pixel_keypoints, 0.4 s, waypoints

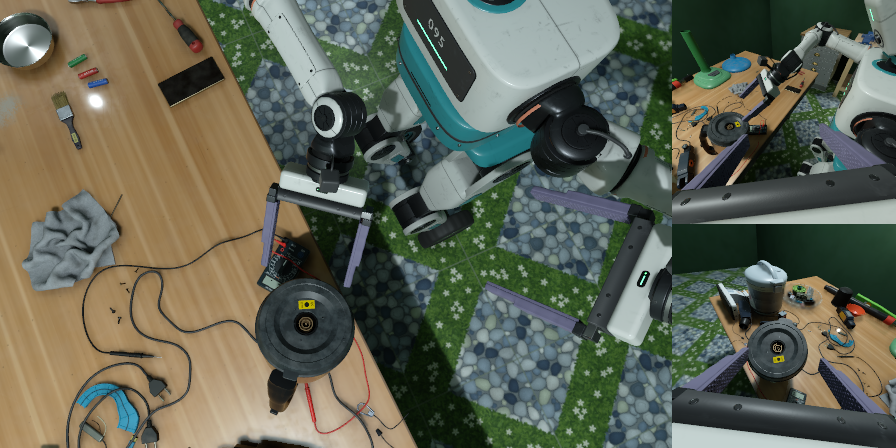R -46 71 808, -20 86 47, -97 -24 4, 128. L 241 23 643, -65 -28 70, 45 -89 6, 128. Camera 1132, 0 -21 -98

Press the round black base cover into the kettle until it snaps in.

R484450490515562493428530495 L777574500706450500657601500
